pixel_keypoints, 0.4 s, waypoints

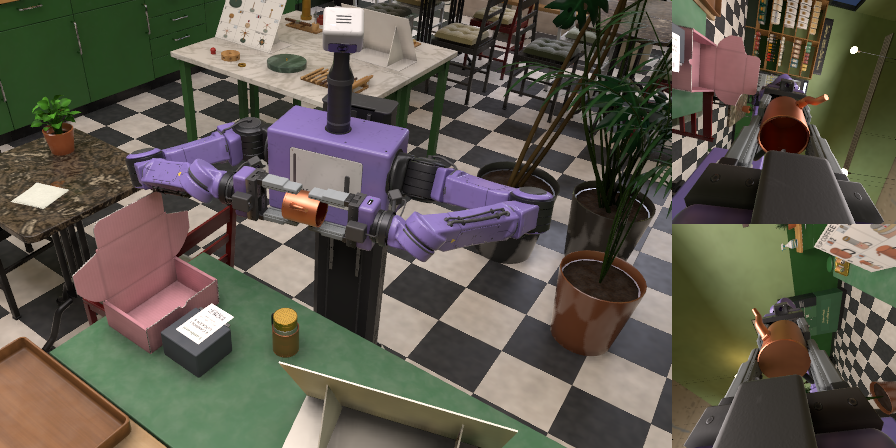R -82 -39 1185, 93 24 -30, -3 82 57, 63. L -38 -27 1171, -93 -24 29, 4 -82 -57, 63. Base. Camera 1089, 4 -82 -57

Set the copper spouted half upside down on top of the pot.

R403449500456445502457491497 L538500500480454503479501497 B500500500
